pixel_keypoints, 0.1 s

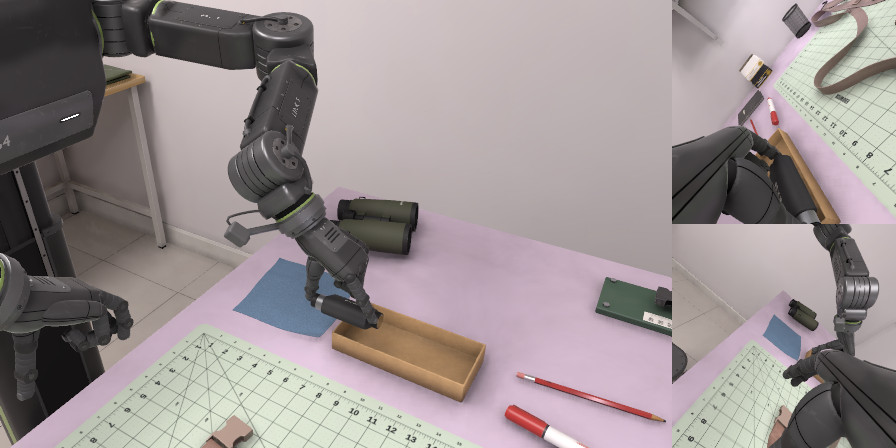R -254 129 552, 0 85 52, 57 -43 70, 81, tips 13 -11 103, 20 89 104, 5 90 105, -9 33 56, -18 33 50. L 6 104 732, 8 80 59, -85 -25 46, 56, tips 13 7 104, 13 -86 105, 5 -38 52, -9 -36 47, -18 -35 43. Base. Camera 560, 0 -85 -52

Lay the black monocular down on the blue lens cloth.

R207545501191745500283653500t500500500r500500500l501500500 L483495532462607500501629511t500482503i500517503m500500500r500500500l501501501 B500500500
